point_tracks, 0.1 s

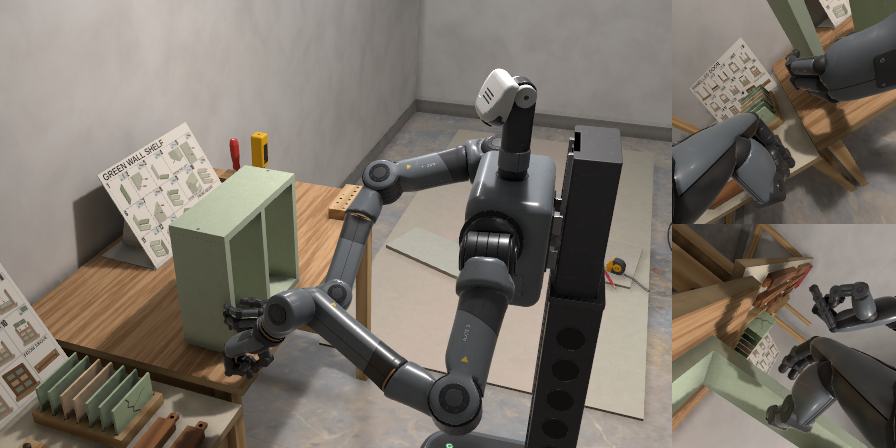R -220 194 1650, -91 -17 36, -40 45 -80, 50, tips 17 14 123, 27 80 125, 6 80 124, -16 80 121. L -182 313 1526, 1 88 47, 96 12 -26, 0, tips 23 -44 81, 23 -47 124, 6 -44 75, -13 -40 67. Base. Camera 1092, -1 -88 -48
0: (284.3, 321.6, 1.606)
1: (244.5, 301.3, 1.678)
2: (228.6, 318.3, 1.622)
3: (0.017, 0.014, 0.123)
4: (0.027, 0.080, 0.125)
5: (0.006, 0.080, 0.124)
6: (-0.016, 0.080, 0.121)
10: (243.1, 326.9, 1.470)
11: (251.8, 375.0, 1.524)
12: (242.9, 373.3, 1.529)
13: (0.023, -0.044, 0.081)
14: (0.023, -0.047, 0.124)
15: (0.006, -0.044, 0.075)
16: (-0.013, -0.040, 0.067)
base: (0.000, 0.000, 0.000)

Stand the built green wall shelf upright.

0: (271.1, 317.7, 1.618)
1: (232.0, 297.8, 1.690)
2: (215.8, 314.6, 1.634)
3: (0.017, 0.013, 0.123)
4: (0.026, 0.079, 0.124)
5: (0.006, 0.081, 0.124)
6: (-0.016, 0.081, 0.121)
10: (243.2, 326.8, 1.470)
11: (251.9, 374.9, 1.524)
12: (242.9, 373.2, 1.529)
13: (0.023, -0.045, 0.081)
14: (0.024, -0.047, 0.124)
